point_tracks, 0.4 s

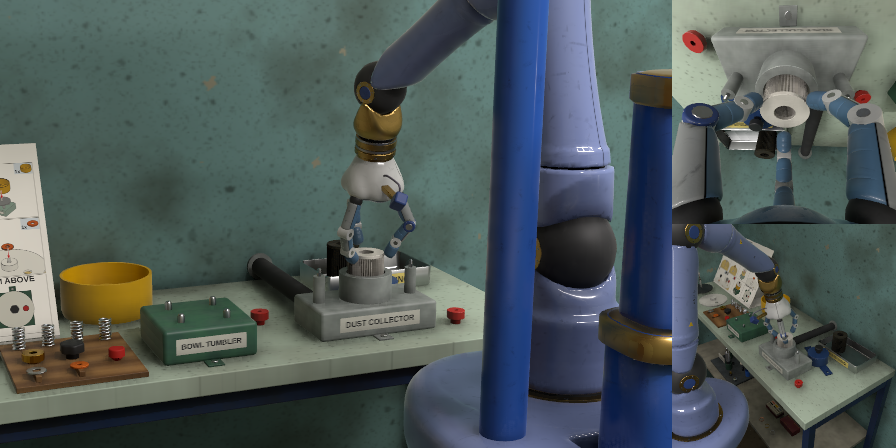R 47 33 1680, -6 89 44, -99 -11 10, 52, tips 0 -33 146, 30 17 147, -29 17 146. Base. Camera 521, 1 -98 -22
0: (372.4, 171.9, 1.627)
1: (390.2, 247.9, 1.676)
2: (342.5, 242.3, 1.683)
3: (0.000, -0.033, 0.146)
4: (0.030, 0.017, 0.147)
5: (-0.029, 0.017, 0.146)
base: (0.000, 0.000, 0.000)

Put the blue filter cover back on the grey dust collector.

0: (374.0, 144.7, 1.686)
1: (382.1, 220.9, 1.724)
2: (358.4, 218.1, 1.731)
3: (0.000, -0.023, 0.143)
4: (0.018, 0.010, 0.142)
5: (-0.017, 0.010, 0.142)
